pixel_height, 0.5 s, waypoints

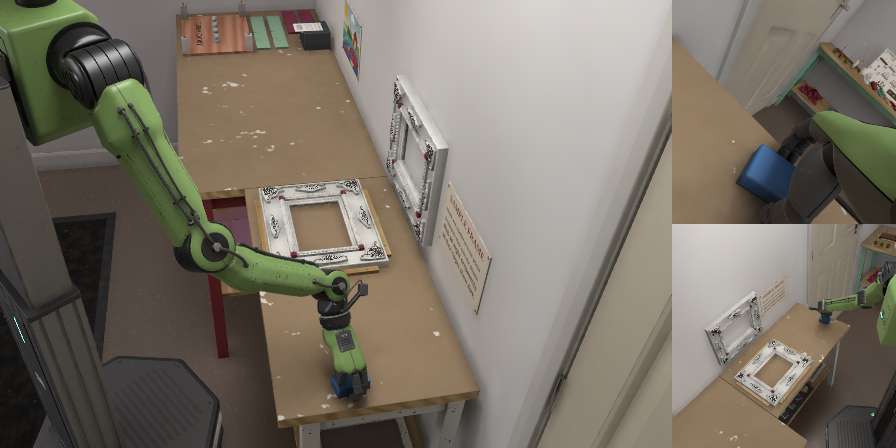R 67 1150 851, -4 100 -1, 40 0 -92, 56, tips 17 10 124, 25 82 126, 9 82 126, -11 42 58. Base. Camera 1171, 2 64 77, 100 -3 0

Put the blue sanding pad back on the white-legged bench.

R349355105487500494504t498498500i499503500m499503500r501498508 B500500500
